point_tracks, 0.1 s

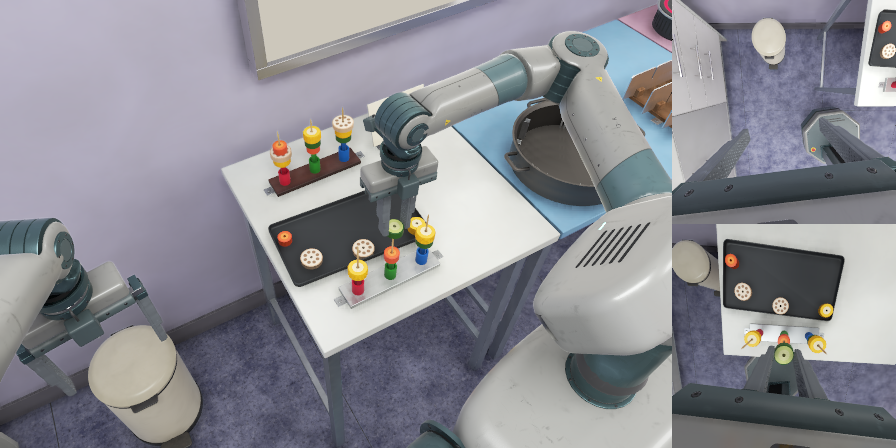R 113 0 1050, 3 62 78, 92 -32 22, 35. L -319 192 781, 3 63 78, 81 -48 35, 128. Base. Camera 1014, -3 -63 -78
0: (397.2, 180.8, 0.957)
1: (380.7, 227.9, 1.044)
2: (406.2, 218.7, 1.056)
10: (80.4, 315.2, 0.687)
11: (161.0, 328.4, 0.807)
12: (63.3, 386.0, 0.755)
base: (0.000, 0.000, 0.000)

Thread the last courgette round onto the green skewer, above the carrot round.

0: (395.4, 193.5, 0.983)
1: (380.4, 238.1, 1.071)
2: (403.6, 229.6, 1.082)
10: (80.5, 315.2, 0.688)
11: (161.0, 328.4, 0.807)
12: (63.4, 386.0, 0.755)
